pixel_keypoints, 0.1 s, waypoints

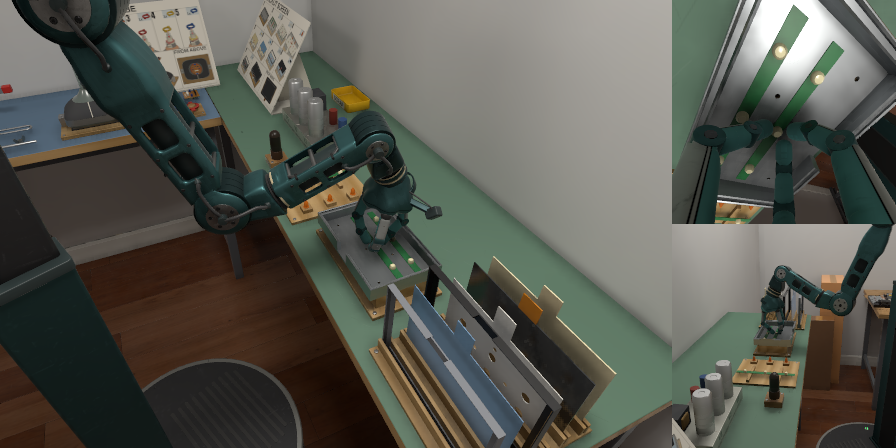R 74 33 878, -19 78 59, -88 14 -46, 15, tips 0 -22 150, 11 6 152, -11 7 151. Base. Camera 643, -1 -77 -64

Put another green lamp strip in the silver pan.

R552449500544522501528527499t500494502i501500500m499500500
